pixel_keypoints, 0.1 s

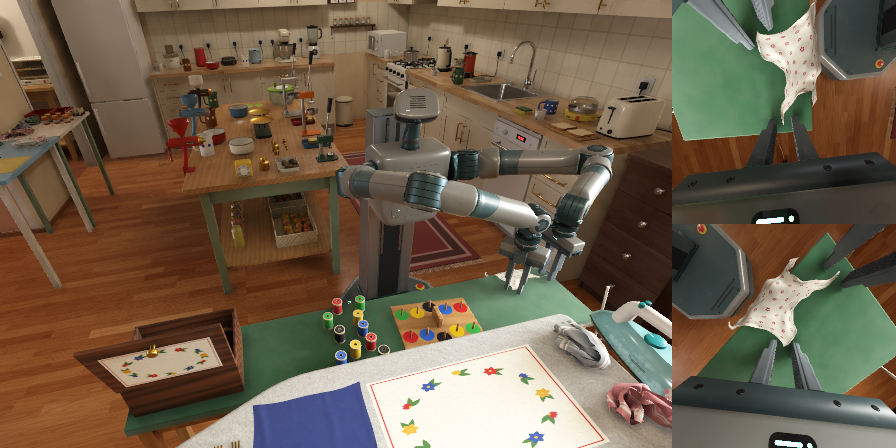R 572 204 1177, 4 85 53, 77 31 -56, 28. L 710 166 1228, 2 84 54, -30 -51 81, 28. Base. Camera 1633, -3 -84 -54

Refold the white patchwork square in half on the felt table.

R684548500 L719529501702565504715581497 B500500500
